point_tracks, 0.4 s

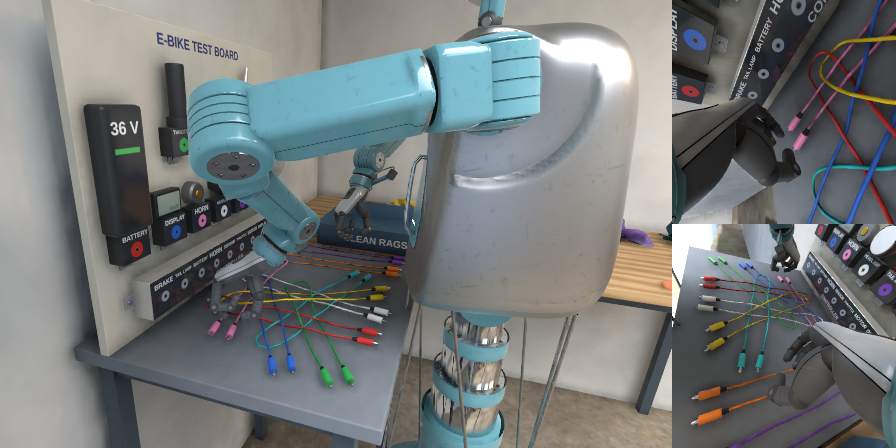R 54 40 1015, 23 96 14, -85 27 -44, 12, tips 17 28 106, 18 66 108, 6 43 74. L -189 181 712, -7 100 -4, 100 6 -6, 12, tips 17 -28 106, 17 -66 107, 6 -43 74. Base. Camera 429, 4 -95 -30
0: (345.1, 193.9, 0.998)
1: (360.6, 236.5, 1.022)
2: (350.4, 240.1, 1.008)
3: (0.017, 0.028, 0.106)
4: (0.018, 0.066, 0.108)
5: (0.006, 0.043, 0.074)
10: (237.5, 255.9, 0.717)
11: (241.0, 321.6, 0.711)
12: (224.3, 320.3, 0.713)
13: (0.017, -0.028, 0.106)
14: (0.017, -0.066, 0.107)
15: (0.006, -0.043, 0.074)
base: (0.000, 0.000, 0.000)

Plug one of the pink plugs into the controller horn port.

0: (345.1, 193.9, 0.998)
1: (360.6, 236.5, 1.022)
2: (350.3, 240.1, 1.008)
3: (0.017, 0.027, 0.107)
5: (0.006, 0.044, 0.075)
10: (235.9, 267.7, 0.736)
11: (240.0, 331.6, 0.732)
12: (223.4, 330.5, 0.733)
13: (0.017, -0.029, 0.106)
